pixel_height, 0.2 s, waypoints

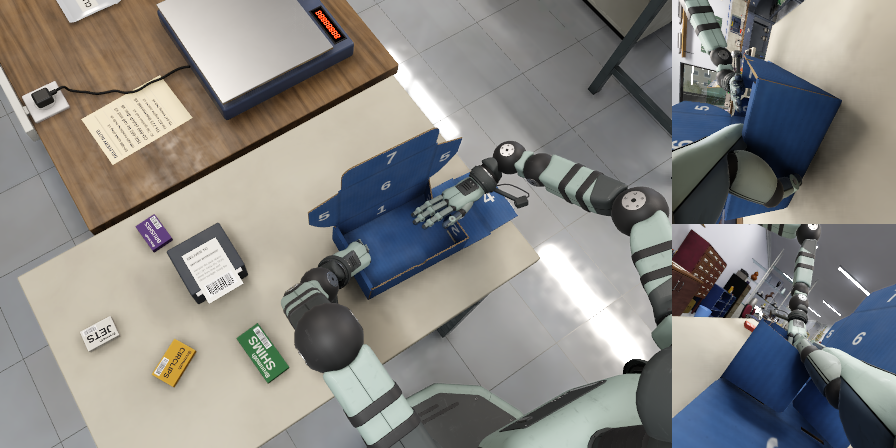R 263 1195 478, -35 81 -47, -79 -53 -31, 24, tips 42 88 62, 22 120 81, 3 129 85, -14 122 82. L 57 1193 398, -16 92 37, -86 6 -51, 7, tips 11 -30 103, 18 -48 103, 4 -52 103, -10 -50 101. Base. Camera 1210, 2 93 37, 100 -3 0

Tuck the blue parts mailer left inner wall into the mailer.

R444224018500500500501t500500501i500499500m500500500r499500500 L347261003501501500493t502492498i500501500m500500500r500500500 B500500500
